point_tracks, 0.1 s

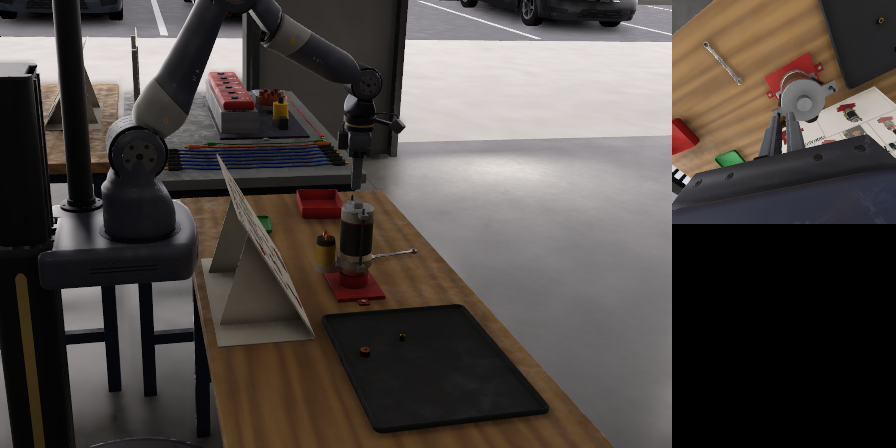R 44 -93 1730, -5 93 36, 4 36 -93, 9. Base. Camera 783, 4 -93 -36
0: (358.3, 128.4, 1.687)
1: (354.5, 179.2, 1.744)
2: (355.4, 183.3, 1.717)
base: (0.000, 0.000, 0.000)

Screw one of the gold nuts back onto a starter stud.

0: (355.9, 127.0, 1.697)
1: (352.1, 178.0, 1.750)
2: (353.5, 180.9, 1.732)
